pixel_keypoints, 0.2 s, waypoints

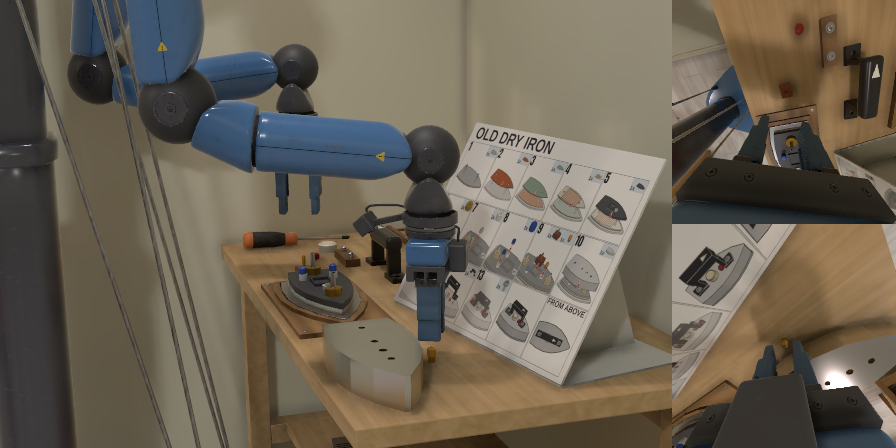R 123 133 1441, 3 97 22, -22 22 -95, 26. L -59 -30 1822, 3 98 22, 99 0 -13, 42. Base. Camera 1296, -3 -98 -22

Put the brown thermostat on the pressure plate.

R593517500 L461373513482481515445482510 B500500500
